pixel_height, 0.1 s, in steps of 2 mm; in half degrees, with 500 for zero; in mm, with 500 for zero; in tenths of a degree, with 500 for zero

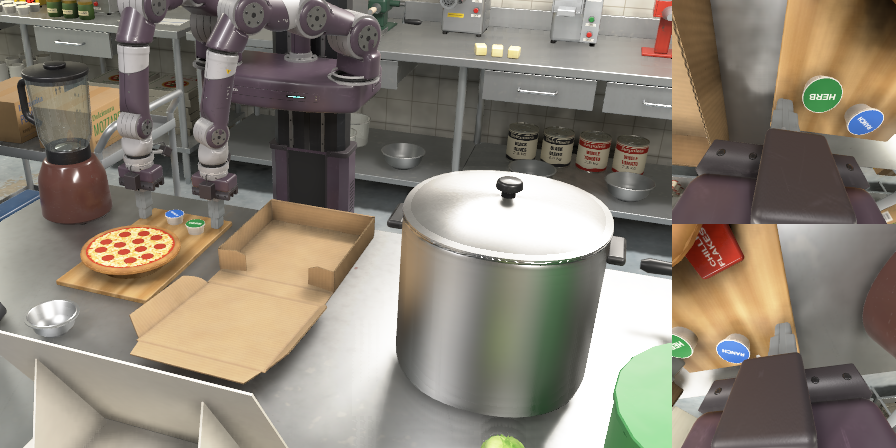R -457 792 1634, 0 100 1, -93 0 36, 0. L -275 792 1583, 0 100 0, -94 0 35, 0. Base. Camera 1681, 0 45 89, 100 -1 0

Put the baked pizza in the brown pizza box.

R144212443500500500501 L216222443500500500501 B500500500
